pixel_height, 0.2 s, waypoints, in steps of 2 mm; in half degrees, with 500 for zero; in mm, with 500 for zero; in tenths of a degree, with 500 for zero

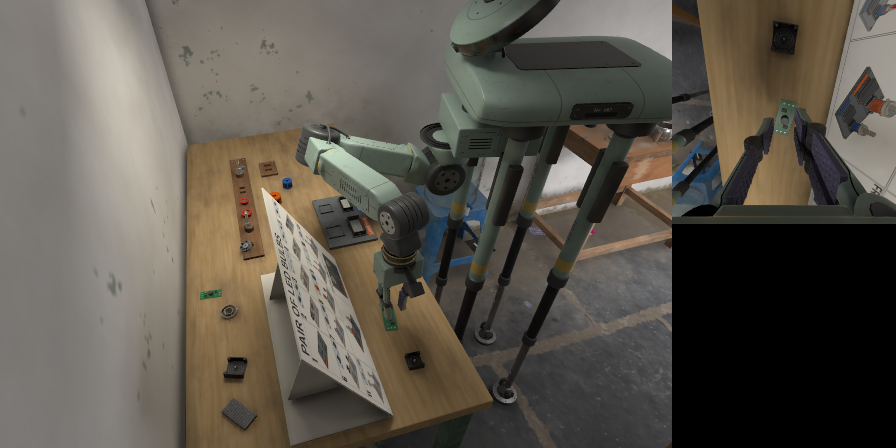R 103 713 559, 0 100 0, -94 0 -33, 26. Base. Camera 1657, -2 65 76, 100 3 0

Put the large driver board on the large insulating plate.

R390306463 B500500500
